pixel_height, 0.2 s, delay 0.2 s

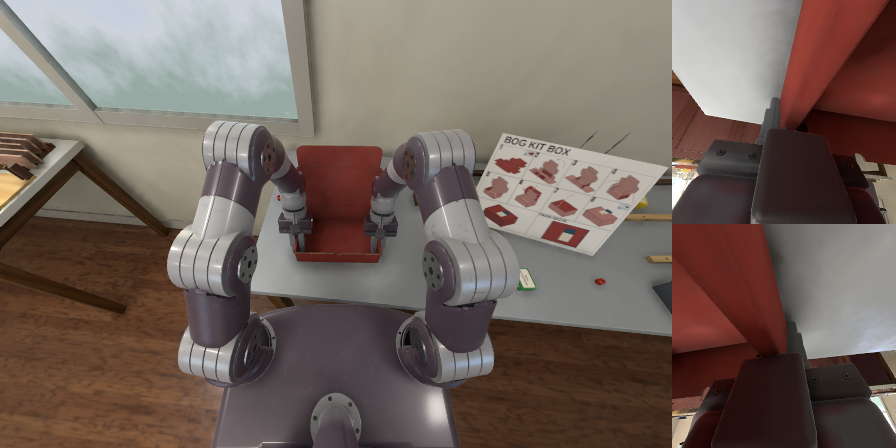R 134 689 350, 0 93 -37, 100 0 -2, 13. L -120 678 350, 0 92 -40, 100 0 -2, 15. Base. Head 0 57. Camera 714, 0 84 55, 100 0 0

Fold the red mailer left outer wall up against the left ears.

R375251018494500500494 L299250022497500501496 B500500500
